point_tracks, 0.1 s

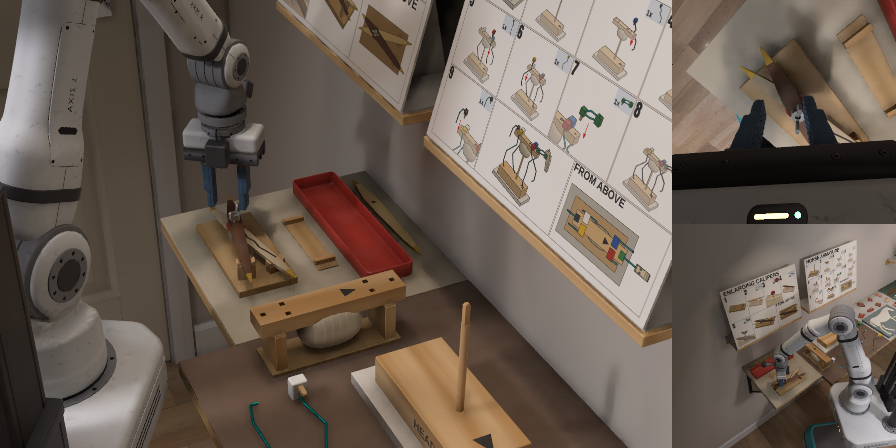R -162 -38 1682, 1 85 53, 98 10 -17, 38. Base. Camera 1802, -1 -84 -54
0: (222.3, 126.5, 1.618)
1: (208.5, 196.1, 1.687)
2: (245.8, 199.7, 1.677)
base: (0.000, 0.000, 0.000)

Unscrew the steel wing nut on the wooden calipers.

0: (227.1, 131.0, 1.607)
1: (221.5, 201.6, 1.673)
2: (241.9, 203.6, 1.668)
